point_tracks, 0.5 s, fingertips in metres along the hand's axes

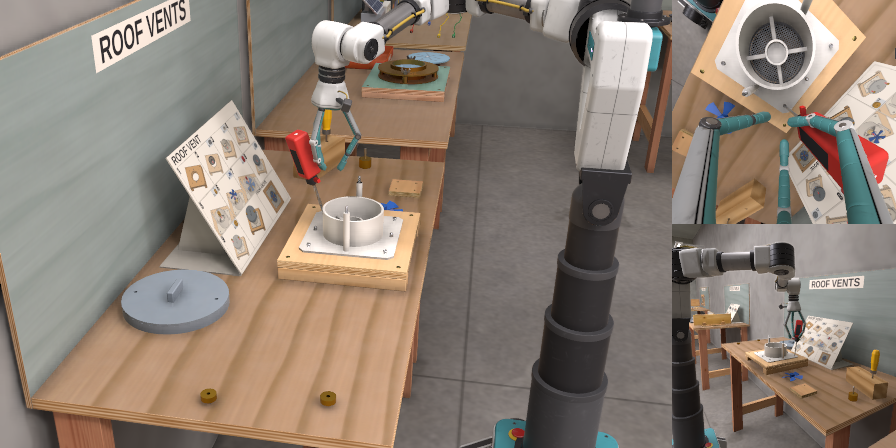R -21 -138 1825, -5 89 45, -100 -8 5, 36, tips 0 -30 199, 12 6 196, -26 16 199. Base. Camera 850, 0 -90 -43
0: (328.6, 114.7, 1.771)
1: (338.0, 164.8, 1.824)
2: (314.0, 162.8, 1.827)
3 thumb: (0.000, -0.030, 0.199)
4 index: (0.012, 0.006, 0.196)
5 middle: (-0.026, 0.016, 0.199)
base: (0.000, 0.000, 0.000)

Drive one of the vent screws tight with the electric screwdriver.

0: (326.3, 115.4, 1.769)
1: (335.9, 165.6, 1.822)
2: (311.8, 163.6, 1.825)
3 thumb: (0.000, -0.024, 0.199)
4 index: (0.022, 0.013, 0.199)
5 middle: (-0.021, 0.012, 0.199)
